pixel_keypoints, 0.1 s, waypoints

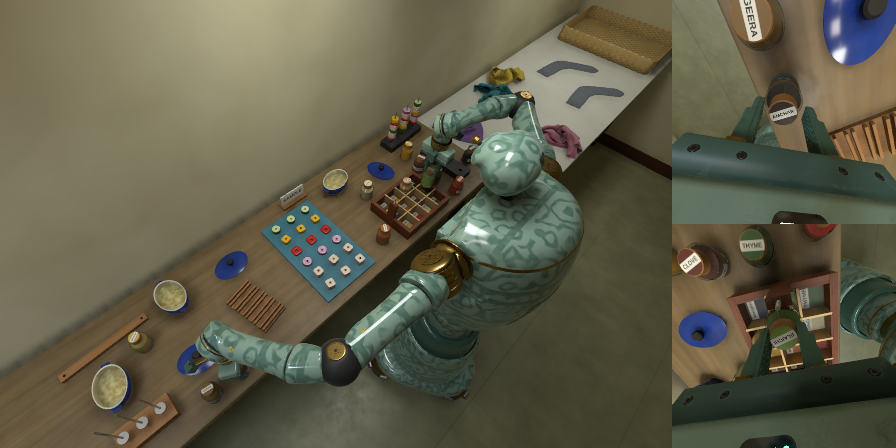R 357 -202 1313, -2 58 82, 69 60 -40, 32. L -274 390 966, -2 59 81, -23 -79 57, 48. Base. Camera 1958, 2 -58 -82

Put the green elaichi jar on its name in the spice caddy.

R599396528587426525595435528 L390691500400690500401729500 B500500500
